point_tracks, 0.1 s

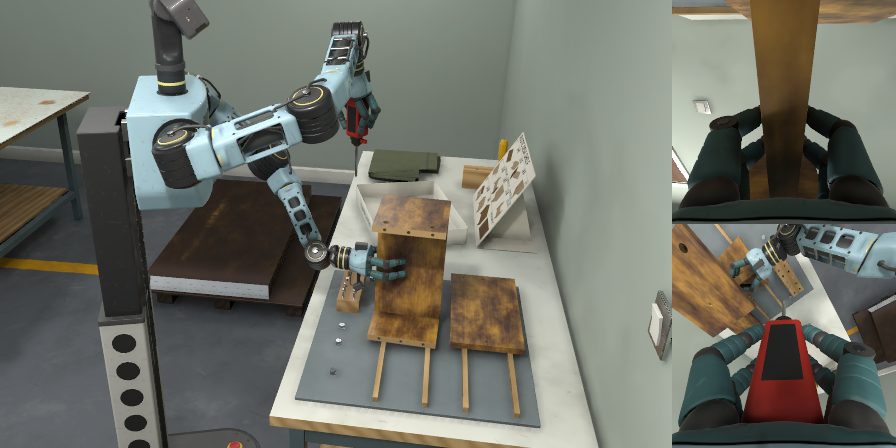R 53 -247 1692, 12 83 54, -70 -32 64, 35, tips 19 -26 129, 19 25 130, -19 25 130, -19 -25 130. L 169 104 1741, 98 10 -19, 22 -43 88, 9, tips 19 12 130, 19 -12 130, -19 -12 130, -19 12 131. Base. Camera 1044, 1 -90 -44
0: (351.6, 76.9, 1.626)
1: (364.7, 125.5, 1.674)
2: (348.7, 120.5, 1.709)
3: (0.019, -0.026, 0.129)
4: (0.019, 0.025, 0.130)
5: (-0.019, 0.025, 0.130)
6: (-0.019, -0.025, 0.130)
10: (355.0, 258.4, 1.764)
11: (402.2, 261.1, 1.754)
12: (400.7, 266.5, 1.729)
13: (0.019, 0.012, 0.130)
14: (0.019, -0.012, 0.130)
15: (-0.019, -0.012, 0.130)
16: (-0.019, 0.012, 0.131)
base: (0.000, 0.000, 0.000)

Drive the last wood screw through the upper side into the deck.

0: (344.2, 98.6, 1.670)
1: (354.9, 144.3, 1.724)
2: (342.9, 140.8, 1.748)
3: (0.019, 0.003, 0.118)
4: (0.019, -0.021, 0.098)
5: (-0.019, -0.019, 0.104)
6: (-0.019, 0.020, 0.100)
10: (355.0, 258.4, 1.764)
11: (401.9, 261.9, 1.750)
12: (400.9, 265.7, 1.733)
13: (0.019, -0.018, 0.113)
14: (0.019, 0.032, 0.088)
15: (-0.019, 0.033, 0.088)
16: (-0.019, -0.033, 0.088)
